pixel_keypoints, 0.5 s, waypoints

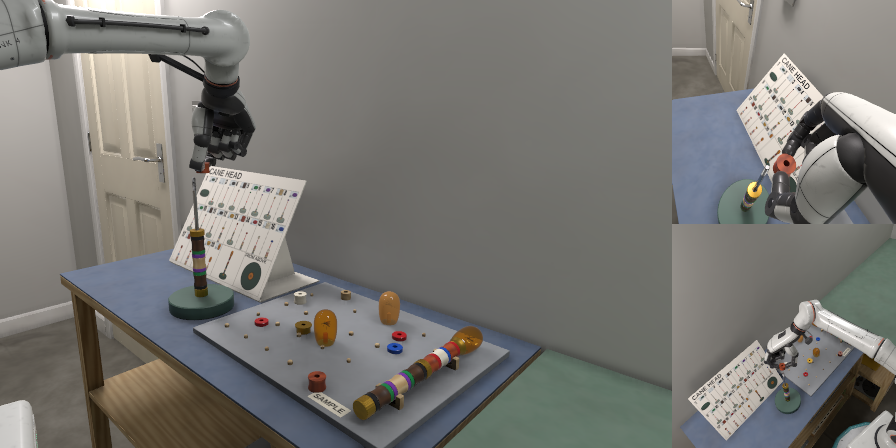R -277 -108 978, -27 94 23, 4 -22 97, 11, tips 24 43 154, 25 87 156, 9 64 89, -14 60 79, -31 60 72. Base. Camera 429, 0 -97 -24

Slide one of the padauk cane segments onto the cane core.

R369342501356427506359425495t500505498i501494498m500500500r500500500l501500500 B500500500
